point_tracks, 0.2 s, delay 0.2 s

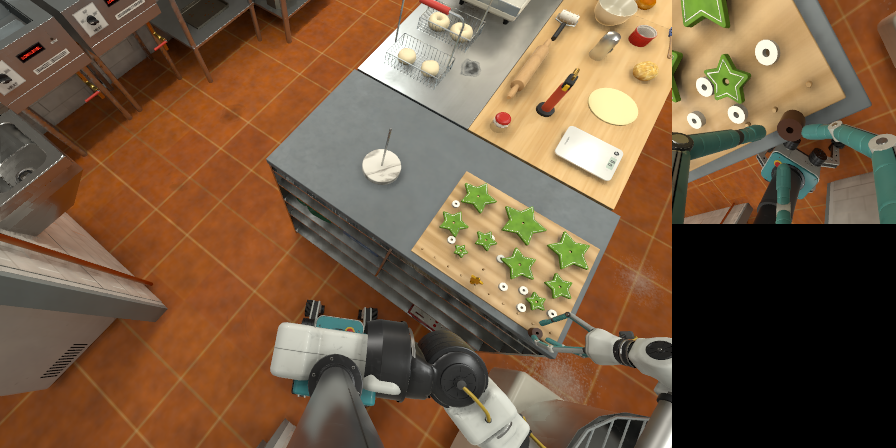R 616 327 904, -26 14 96, -19 96 -20, 44, tips 0 -28 199, 25 14 200, -24 14 200. Base. Camera 1027, -1 -36 -93
0: (583.9, 342.3, 0.790)
1: (542.5, 322.0, 0.911)
2: (541.4, 344.1, 0.898)
3: (0.000, -0.028, 0.199)
4: (0.025, 0.014, 0.200)
5: (-0.024, 0.014, 0.200)
base: (0.000, 0.000, 0.000)

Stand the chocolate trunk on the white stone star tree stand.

0: (584.1, 343.5, 0.793)
1: (542.8, 323.1, 0.914)
2: (541.8, 345.1, 0.902)
3: (0.000, -0.029, 0.200)
4: (0.024, 0.015, 0.200)
5: (-0.025, 0.014, 0.200)
